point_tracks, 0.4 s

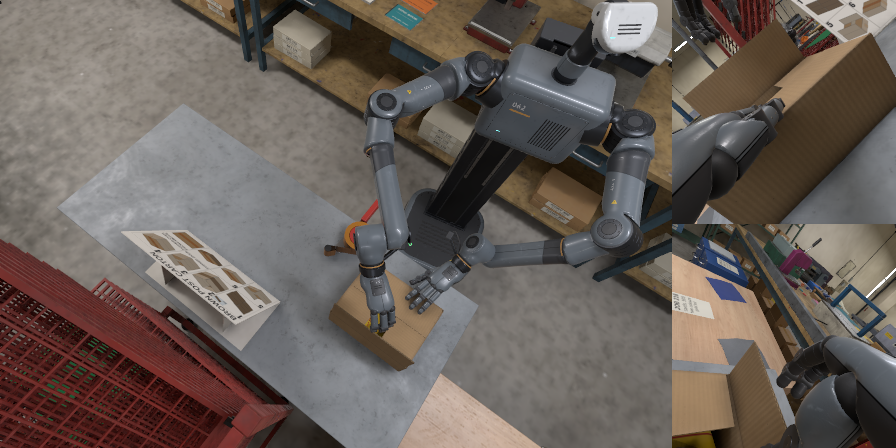R 117 231 1048, -2 59 81, 24 79 -57, 60, tips 17 9 123, 27 85 125, 6 85 125, -16 85 121. L 291 215 1290, -32 59 74, 69 -39 61, 29, tips 58 -103 74, 34 -144 95, 6 -154 100, -22 -145 96. Base. Camera 1299, 7 -42 -91
0: (384.6, 289.8, 0.951)
1: (374.8, 296.7, 1.070)
2: (383.8, 324.2, 1.025)
3: (0.017, 0.009, 0.123)
4: (0.027, 0.085, 0.125)
5: (0.006, 0.085, 0.125)
6: (-0.016, 0.085, 0.121)
10: (443.2, 270.5, 1.201)
11: (428.2, 285.3, 1.305)
12: (419.9, 292.7, 1.275)
13: (0.058, -0.103, 0.074)
14: (0.034, -0.144, 0.095)
15: (0.006, -0.154, 0.100)
16: (-0.022, -0.145, 0.096)
base: (0.000, 0.000, 0.000)

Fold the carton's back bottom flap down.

0: (379.2, 294.0, 0.953)
1: (371.8, 303.5, 1.071)
2: (373.7, 331.3, 1.019)
10: (441.5, 272.2, 1.204)
11: (426.4, 286.9, 1.306)
12: (420.3, 292.3, 1.286)
13: (0.057, -0.103, 0.074)
14: (0.034, -0.144, 0.094)
15: (0.006, -0.145, 0.109)
16: (-0.022, -0.144, 0.097)
